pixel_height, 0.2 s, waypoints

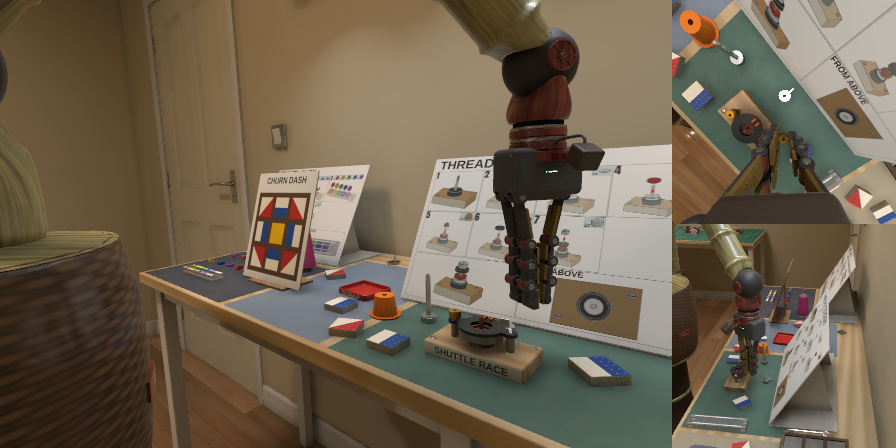R 247 163 487, -1 100 -1, 99 1 17, 13. Base. Camera 251, -1 13 99, 100 5 0

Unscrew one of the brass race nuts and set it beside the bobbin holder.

R538292079500550500487 B500500500
